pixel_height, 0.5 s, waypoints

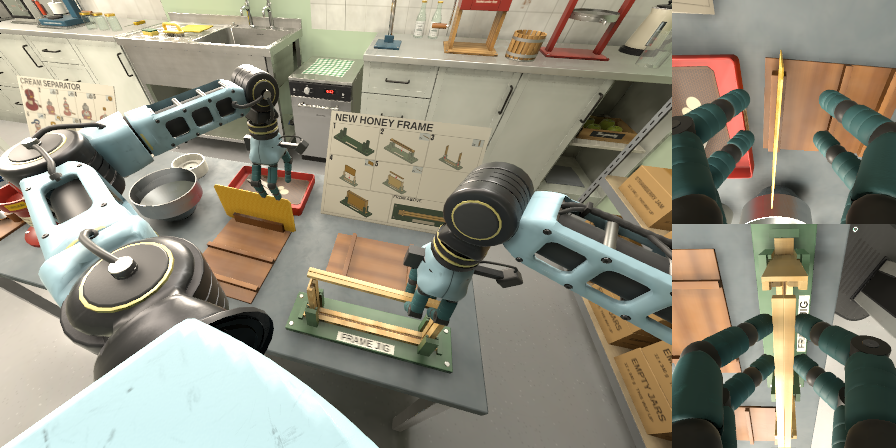R 142 397 197, -6 100 2, -25 0 -97, 12, tips 19 -14 131, 19 14 131, -19 14 131, -19 -14 131. L -147 396 498, 0 100 -1, -22 -1 -97, 50, tips 19 33 131, 19 -33 131, -19 -33 131, -19 33 131. Base. Head 45 47. Camera 576, 0 73 68, 100 0 0

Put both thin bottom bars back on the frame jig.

R421299178500500500488t500504499i499494498m499494498r499505498 L273182180501509501501i500500500m500501500r500500500 B500500500
